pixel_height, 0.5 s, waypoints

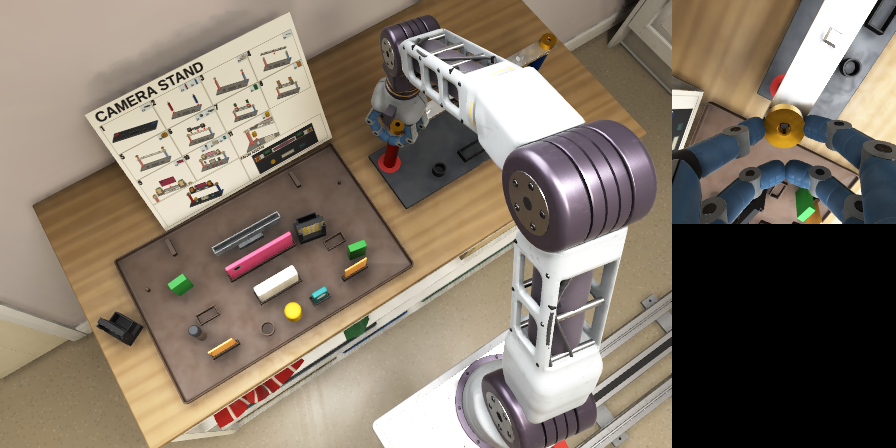R 113 917 523, -1 100 0, 88 1 -48, 26, tips 18 -20 146, 18 21 147, -18 7 142, -18 -6 142. Camera 1097, 0 94 34, 100 0 0

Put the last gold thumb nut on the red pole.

R389127180500551501485t500512496i500481493m500497498r500503499
